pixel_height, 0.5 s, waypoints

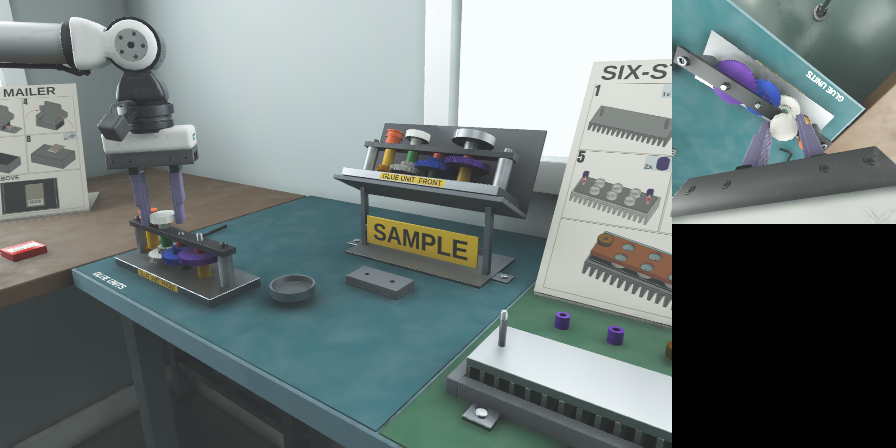R -251 185 653, 0 100 0, -99 0 -12, 34. Base. Camera 269, -1 30 95, 100 4 0

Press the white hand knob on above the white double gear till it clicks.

R163223072500500500466 B500500500
